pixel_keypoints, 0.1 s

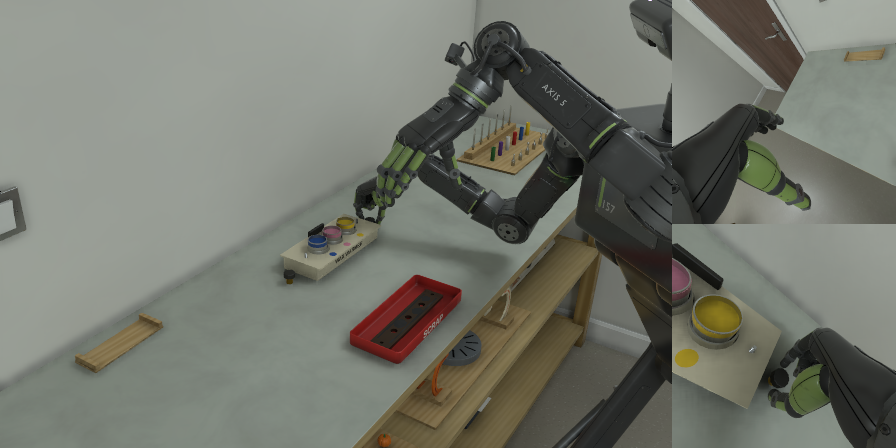R 89 -14 1889, 0 88 47, -82 -27 51, 20, tips 15 22 124, 15 72 125, 6 43 75, -10 40 66, -22 39 60. L 124 -54 1050, 0 89 46, 95 -15 29, 96, tips 15 12 123, 21 -106 124, 4 -106 125, -13 -107 122, -28 -104 102. Base. Camera 885, 0 -89 -46

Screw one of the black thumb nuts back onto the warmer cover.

R534428500538492501527487499t500502500i500497500m500500500r500499500l500500501 L587327500 B500500500
